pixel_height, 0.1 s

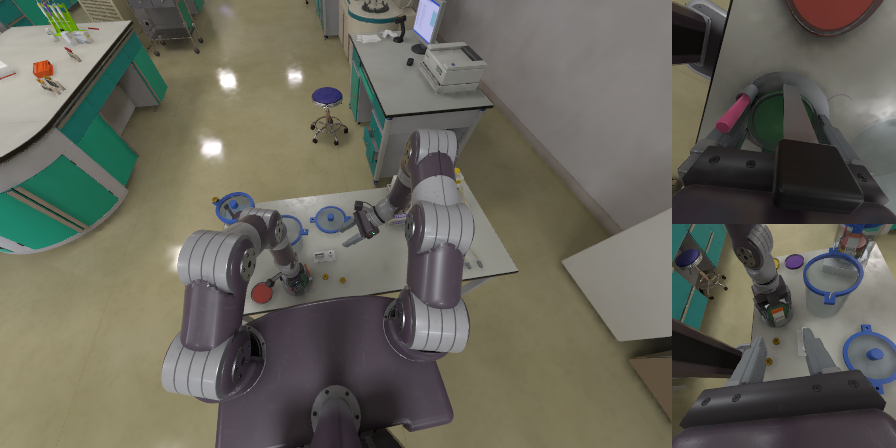R 31 729 403, -73 65 -19, -25 0 97, 52. L -169 950 316, 0 100 0, -46 0 89, 89. Base. Camera 966, 0 85 53, 100 0 0

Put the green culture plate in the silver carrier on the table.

R344236237 L295279016501500499505 B500500500
